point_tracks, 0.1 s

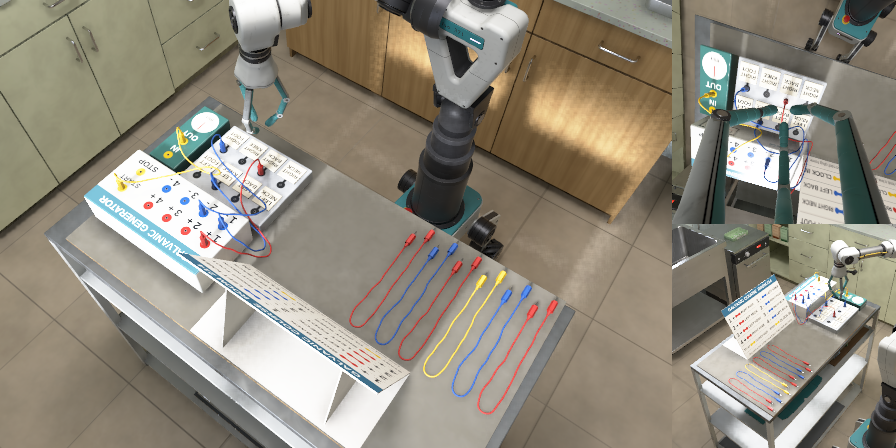R -166 -221 1273, -7 49 87, 64 69 -34, 23, tips 0 -18 200, 15 9 200, -16 9 200. Base. Camera 1157, 1 -55 -84
0: (256.3, 83.0, 1.169)
1: (252.9, 115.3, 1.280)
2: (264.6, 127.8, 1.266)
3: (0.000, -0.018, 0.200)
4: (0.015, 0.009, 0.200)
5: (-0.016, 0.009, 0.200)
base: (0.000, 0.000, 0.000)

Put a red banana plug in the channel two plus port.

0: (282.8, 95.7, 1.151)
1: (278.5, 127.3, 1.263)
2: (292.2, 138.7, 1.249)
